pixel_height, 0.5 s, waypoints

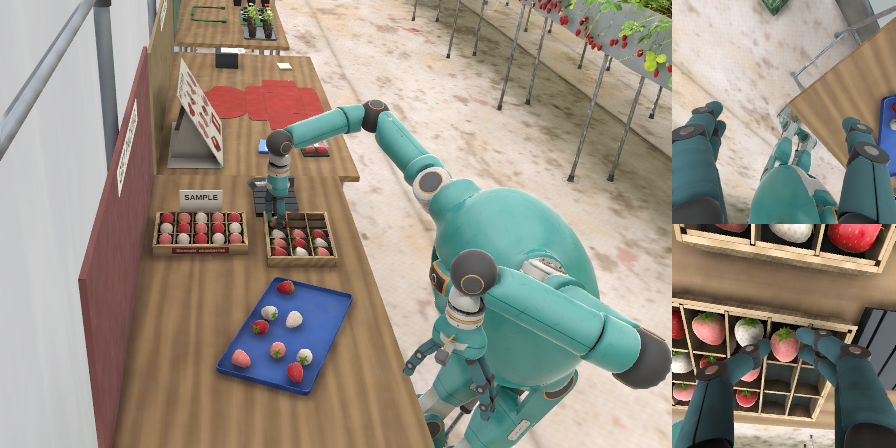R -87 976 1707, 0 100 0, -34 0 94, 27, tips 0 -22 145, 12 21 147, -12 23 147. L 257 802 876, 0 100 0, -82 0 57, 126, tips 0 75 145, 12 -74 147, -12 -74 147. Camera 1027, 4 50 87, 100 -8 0

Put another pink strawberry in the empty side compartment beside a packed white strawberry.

R275219051500500500503t500498500i500501500m500501500 L447387226500500500500
